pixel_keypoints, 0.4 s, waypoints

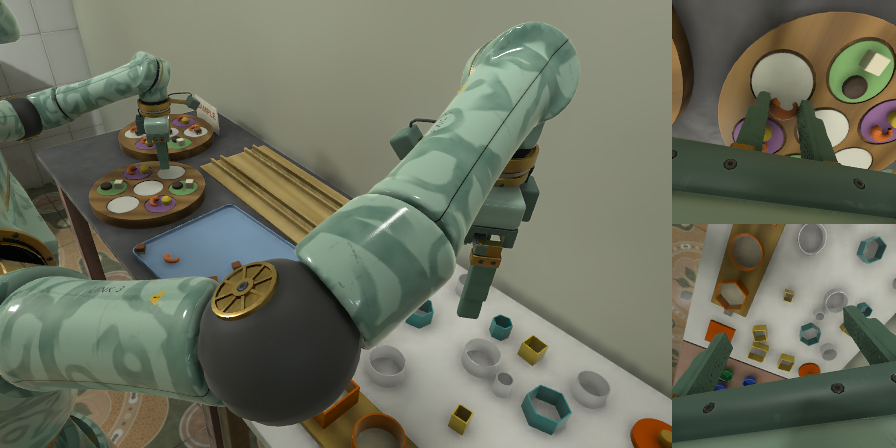R 140 47 521, -5 81 59, 13 -58 80, 110. L -410 -152 1138, -5 81 58, 26 57 -78, 28. Base. Camera 634, 5 -80 -59

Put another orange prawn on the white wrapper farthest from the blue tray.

R653420501 L321333506329410508330398503 B500500500
